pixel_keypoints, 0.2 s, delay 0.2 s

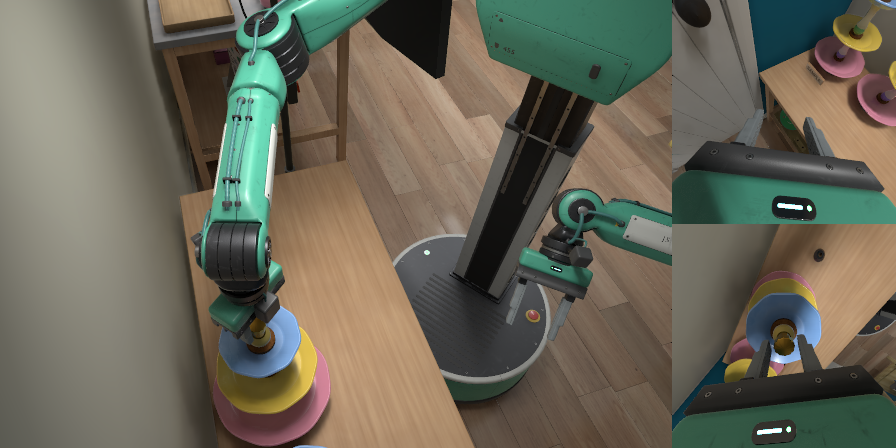R -126 158 801, -1 59 81, 54 -67 50, 39. L 335 172 869, -30 94 15, -91 -33 26, 59. Base. Camera 1051, 1 -61 -79

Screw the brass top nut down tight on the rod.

R410591501424671498415622503 L719551500670635500717662500 B500500500
